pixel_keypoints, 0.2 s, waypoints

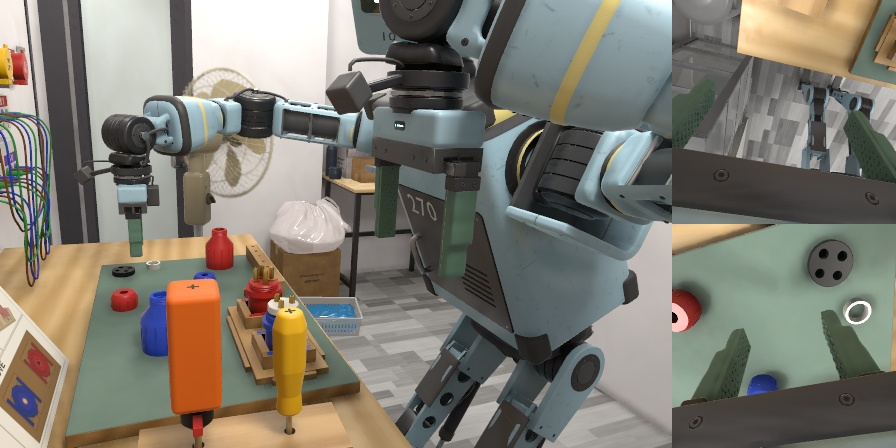R -380 40 921, -4 97 25, -35 -25 90, 62. L 74 17 451, -3 97 25, -37 -25 90, 110. Base. Camera 383, 5 -97 -25

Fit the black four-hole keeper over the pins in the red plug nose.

R286451538290549539291531536 L587329500
